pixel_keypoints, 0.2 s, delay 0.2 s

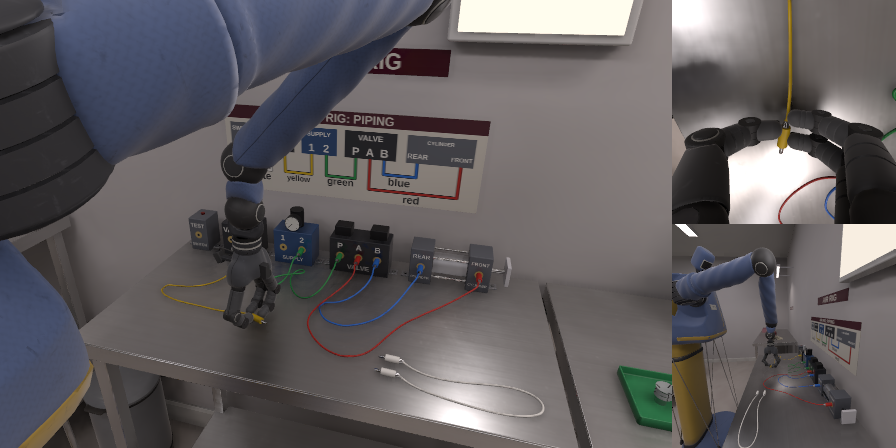R -186 211 998, -2 90 43, 47 -37 80, 5, tips 0 -14 157, 15 13 160, -15 15 160. Base. Camera 636, 1 -90 -43

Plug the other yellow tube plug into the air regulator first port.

R412565496414637499418630494t500508496i500493497m500492497 B500500500
